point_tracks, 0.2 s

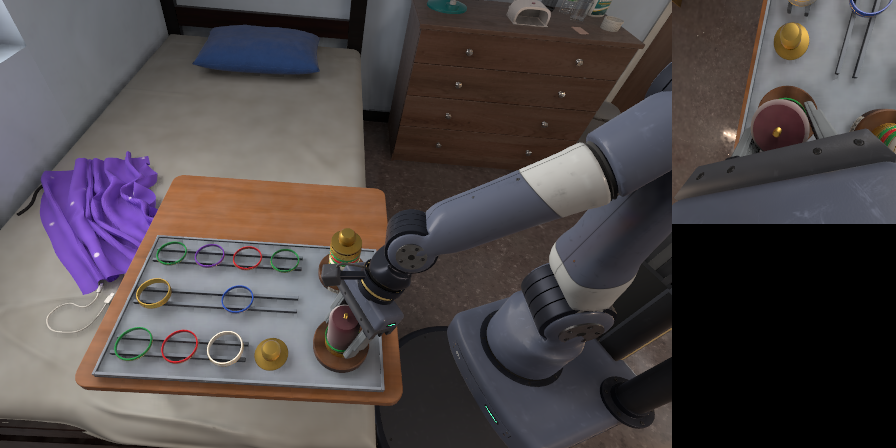R 10 186 623, -42 73 54, -46 -68 57, 59. Base. Camera 644, 7 -67 -74
0: (374.5, 287.7, 0.558)
1: (352.1, 353.0, 0.600)
2: (330.4, 313.3, 0.645)
base: (0.000, 0.000, 0.000)

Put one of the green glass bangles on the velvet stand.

0: (374.3, 289.2, 0.561)
1: (351.0, 352.6, 0.605)
2: (331.1, 315.9, 0.646)
